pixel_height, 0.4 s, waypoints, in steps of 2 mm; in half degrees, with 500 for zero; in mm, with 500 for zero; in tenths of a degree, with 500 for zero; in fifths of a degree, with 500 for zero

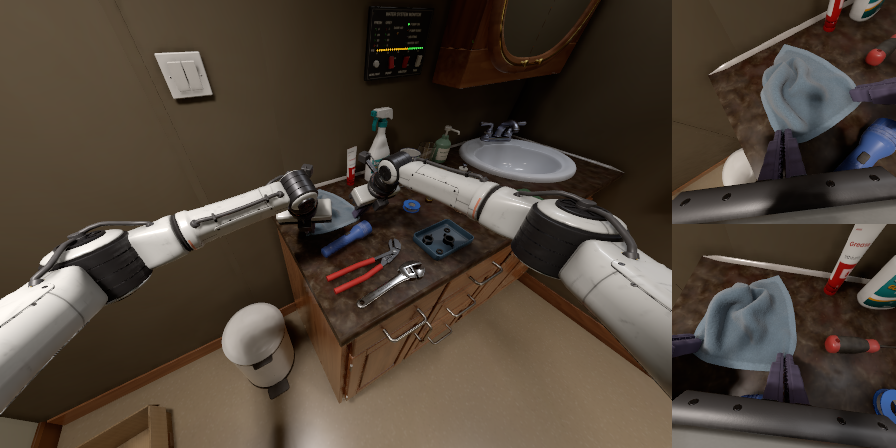R 70 464 569, -25 86 44, 88 0 48, 4. L -80 464 496, -3 86 50, 100 -1 7, 5. Base. Head 0 42. Camera 1303, 0 67 74, 100 0 0

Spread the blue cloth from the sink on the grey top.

R356209426500498502499 L308224426501500499502 B500500500
